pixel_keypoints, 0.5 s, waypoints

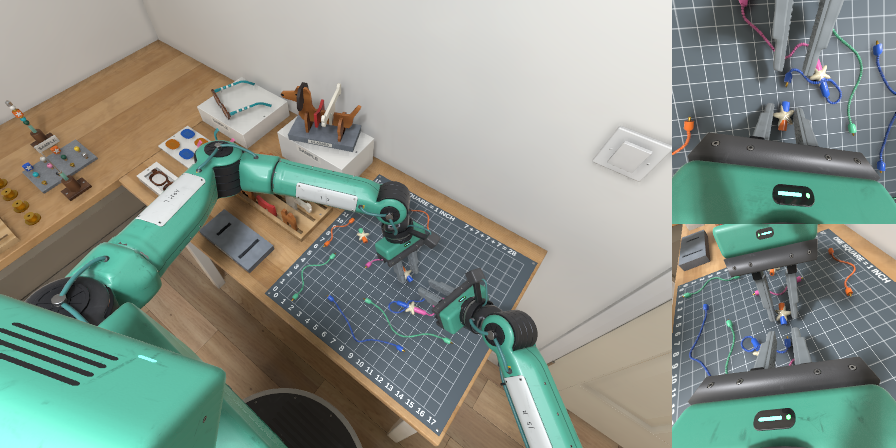R 211 147 836, -47 -22 85, 80 -51 31, 23. L 173 117 887, 27 77 57, -81 50 -30, 30. Base. Camera 1637, -3 -55 -83

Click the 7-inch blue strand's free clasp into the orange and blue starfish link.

R623639537579609536594595534 L562515500567574505573568495 B500500500
